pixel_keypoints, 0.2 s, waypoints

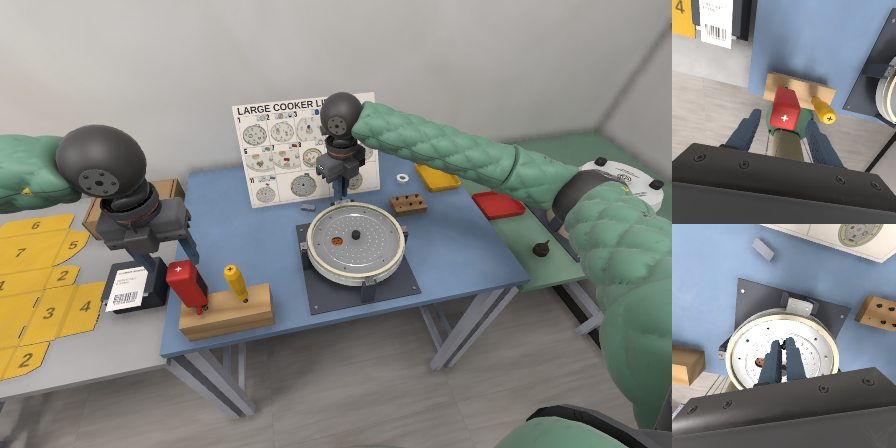R 12 -79 773, 0 67 74, 77 -47 42, 8. L -284 63 532, 0 67 75, 97 -17 15, 62. Base. Head -10 48. Camera 689, 0 -67 -74

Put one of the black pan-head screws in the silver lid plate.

R492411514489471514496466510 L303481500 B500500500
